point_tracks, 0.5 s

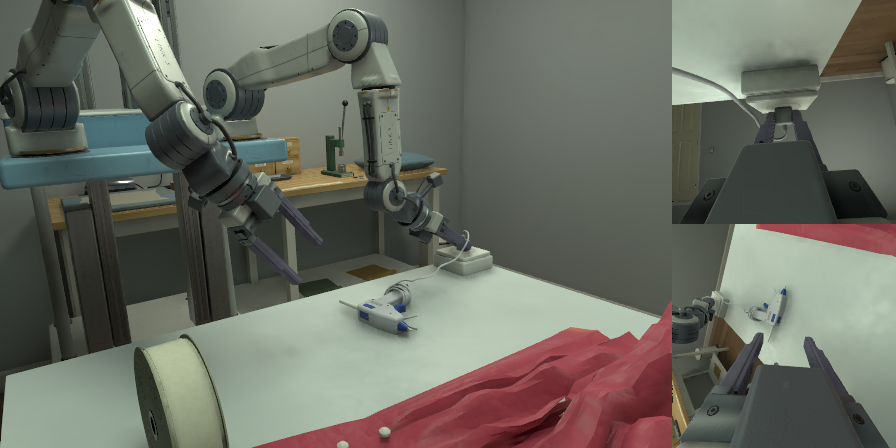R -48 49 724, 58 64 50, -41 76 -51, 60. L 273 41 1081, 73 40 55, -52 -18 83, 25. Camera 1242, -4 -97 -23
0: (247.8, 202.3, 0.664)
1: (314.0, 235.7, 0.745)
2: (290.1, 278.9, 0.704)
10: (424.8, 219.7, 1.015)
11: (452.0, 239.8, 1.099)
12: (467.0, 244.1, 1.062)

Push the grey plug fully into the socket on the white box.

0: (249.3, 202.8, 0.664)
1: (315.3, 236.2, 0.744)
2: (291.4, 279.5, 0.704)
10: (424.5, 218.7, 1.015)
11: (455.7, 240.5, 1.089)
12: (462.5, 242.4, 1.073)
